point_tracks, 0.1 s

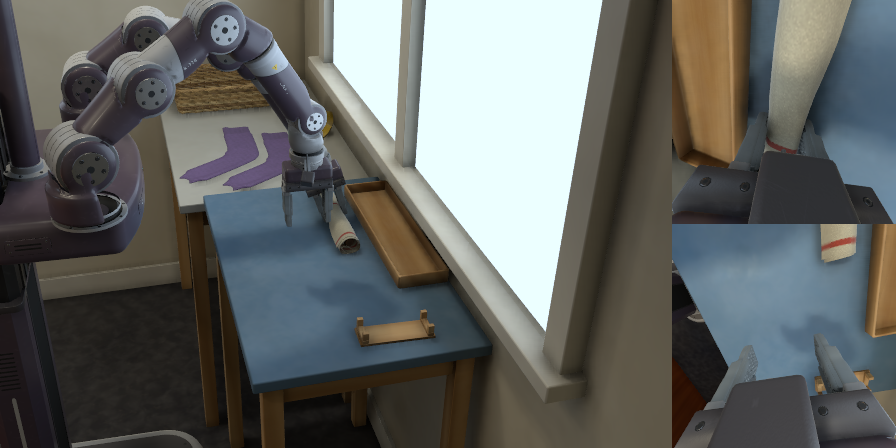R -58 -16 1701, 0 87 50, 97 -11 20, 70. L -6 -30 1990, 27 80 53, -94 35 -5, 39. Base. Camera 989, 1 -87 -50
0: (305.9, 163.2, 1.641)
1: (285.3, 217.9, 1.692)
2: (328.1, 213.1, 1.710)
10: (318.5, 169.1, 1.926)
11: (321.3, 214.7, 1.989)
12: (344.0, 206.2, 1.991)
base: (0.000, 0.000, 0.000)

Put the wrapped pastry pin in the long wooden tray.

0: (306.0, 163.1, 1.641)
1: (285.3, 217.9, 1.692)
2: (328.2, 213.1, 1.710)
10: (319.3, 162.2, 1.912)
11: (331.6, 204.8, 1.977)
12: (339.3, 201.6, 1.977)
